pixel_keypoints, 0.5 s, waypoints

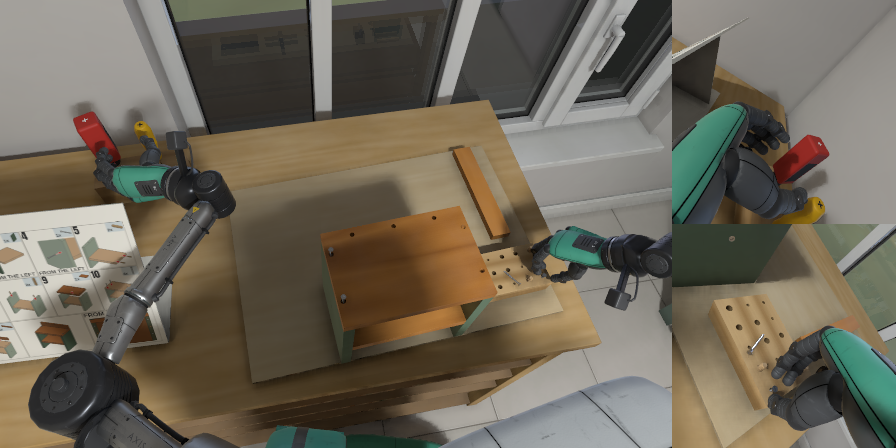R 409 93 886, -1 51 86, -74 -58 34, 16, tips 15 32 124, 24 63 126, 6 63 125, -9 40 66, -21 39 59. L -376 -135 822, -46 -62 64, 88 -40 24, 54, tips 15 -12 124, 21 -81 126, 4 -82 126, -13 -82 122, -28 -84 110. Base. Camera 880, 1 -50 -87

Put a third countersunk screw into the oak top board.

R736531509715580509702566507t500502500i500497499m500498500r500500500l500500500 L302443500309376499271396501t500500500i500500500m500500500r500500500 B500500500
